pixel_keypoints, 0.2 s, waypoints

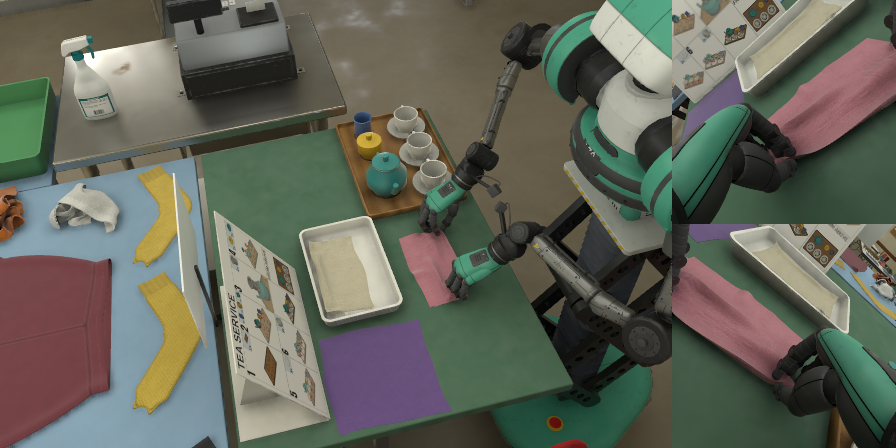R 270 14 1689, 3 74 67, -94 24 -23, 9, tips 13 39 123, 22 55 126, 4 70 124, -13 63 122, -28 65 110. L 307 145 1563, 0 65 76, 99 -11 10, 5, tips 15 -38 124, 21 -55 126, 4 -61 125, -13 -60 123, -29 -58 110. Base. Camera 1282, -7 -68 -73

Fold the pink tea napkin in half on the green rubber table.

R606452499612501501592510497t502481502i499519500m500501501r501508500l501509500 L634543499637586500614590498t500515501i500482499m500490501r501490499l501488499 B500500500
